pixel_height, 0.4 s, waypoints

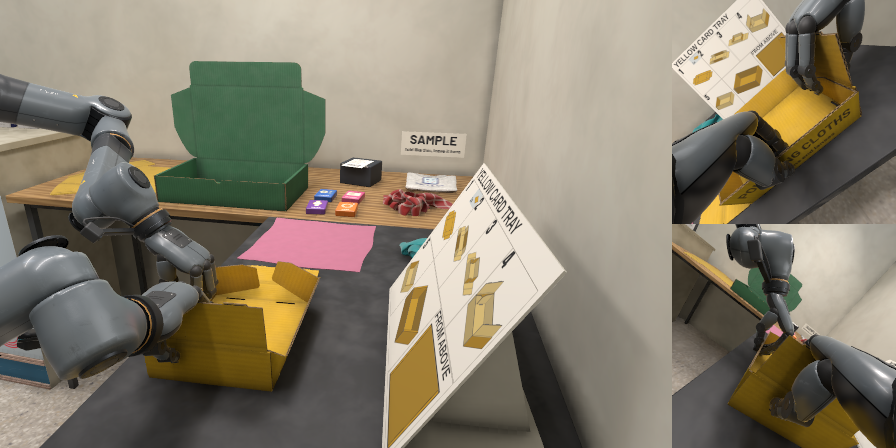R -216 379 542, 7 90 42, 18 -43 89, 21, tips 16 22 123, 25 59 123, 6 60 123, -14 59 121. L -247 407 671, 0 100 -1, -97 0 23, 0, tips 17 -38 123, 24 -52 124, 6 -52 123, -13 -51 121. Base. Camera 444, 0 35 93, 100 -1 0

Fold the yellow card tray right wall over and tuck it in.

R179336065501500500504t500498501i500504501m500501501r501498500 L188307037500499502500t504476490i499516493m500503499r500502499
